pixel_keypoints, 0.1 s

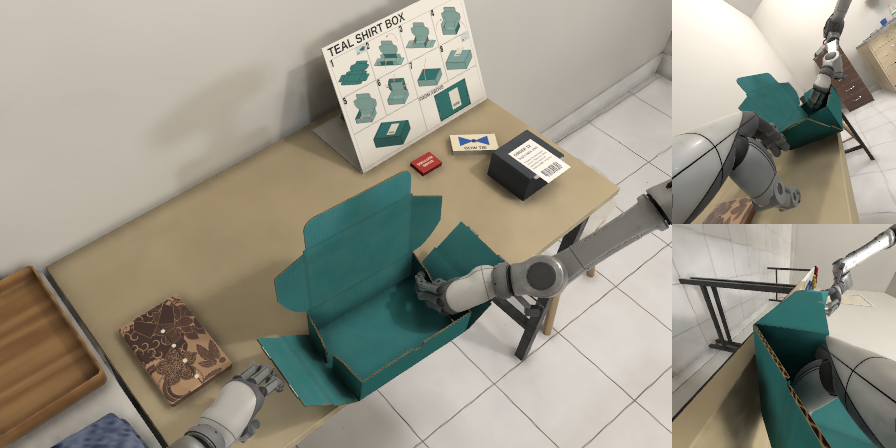R 179 123 1352, -54 -17 82, -78 46 -43, 0, tips 17 43 133, 24 56 134, 4 55 135, -12 55 131. L -120 305 1153, 23 21 95, -40 91 -10, 55, tips 13 -15 134, 25 -86 135, 6 -87 135, -11 -87 131. Base. Camera 1148, 1 -64 -77

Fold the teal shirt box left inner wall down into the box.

R632619505593590504586597504t499531484i497484492m501490494r501496498 L405758510429771513446714503t500499500m500500500r500500500 B500500500
